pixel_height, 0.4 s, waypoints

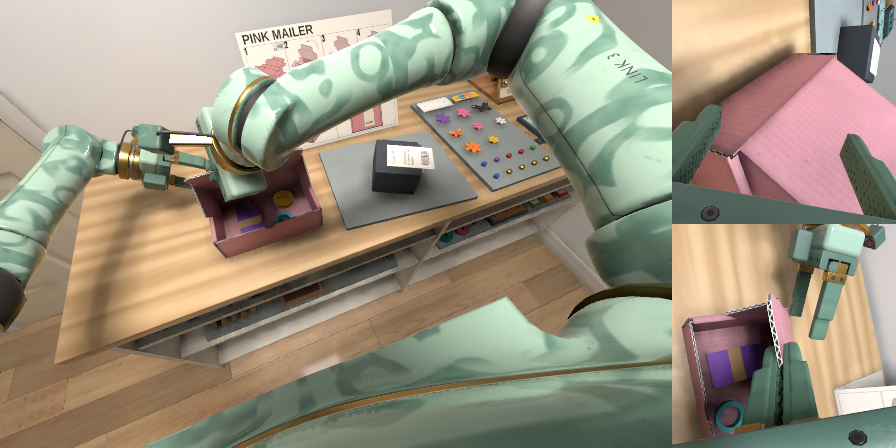R -195 300 293, -60 71 37, -30 -63 72, 2. L -284 418 397, 83 52 21, 55 -81 -18, 90. Base. Camera 523, 0 84 54, 100 0 0

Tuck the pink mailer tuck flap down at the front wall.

R218179214525500510498 L229177090500500500500 B500500500
